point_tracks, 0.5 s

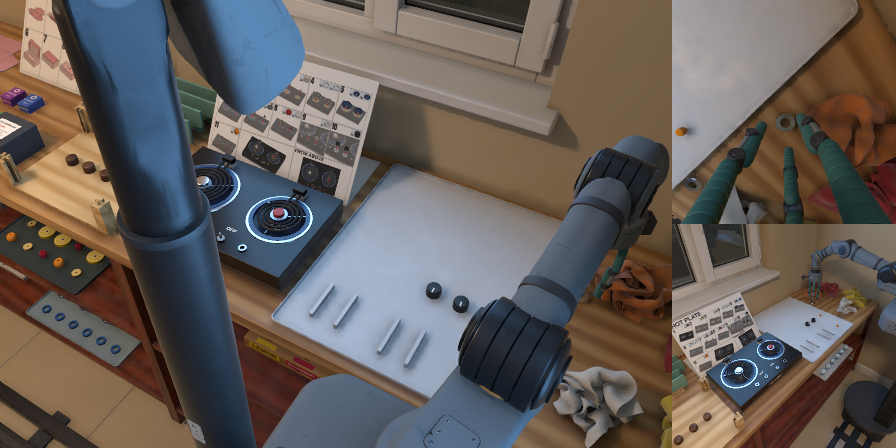R 507 112 1207, -1 71 70, 50 -60 62, 54. Base. Camera 982, 1 -71 -70
0: (604.6, 237.2, 1.123)
1: (580.6, 290.6, 1.184)
2: (589.4, 266.6, 1.230)
base: (0.000, 0.000, 0.000)

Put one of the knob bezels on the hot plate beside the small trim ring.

0: (604.3, 238.0, 1.125)
1: (580.4, 291.2, 1.186)
2: (589.2, 267.1, 1.232)
